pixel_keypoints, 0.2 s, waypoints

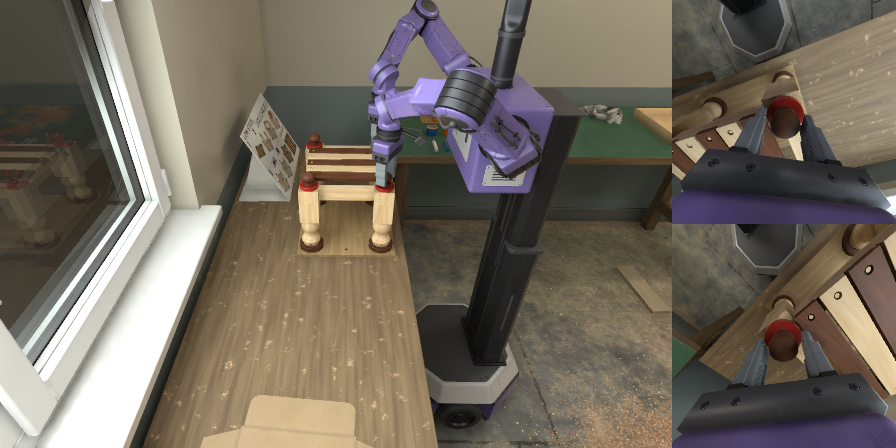R 146 -289 1447, 0 80 60, -55 50 -67, 48. L 142 -134 1240, 0 80 59, -52 51 -69, 49. Base. Camera 897, 0 -80 -60

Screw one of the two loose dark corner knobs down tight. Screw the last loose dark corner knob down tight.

R545318500542365498544374502 L551371500549436503547422497 B500500501
